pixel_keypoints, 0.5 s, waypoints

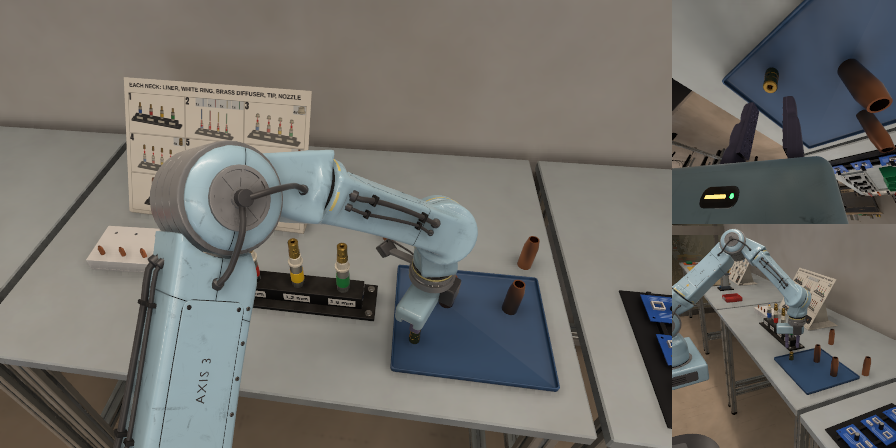R 149 144 762, 3 71 70, 54 -60 59, 30. Base. Camera 717, -3 -71 -70

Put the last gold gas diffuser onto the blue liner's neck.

R587588544574668539585637538
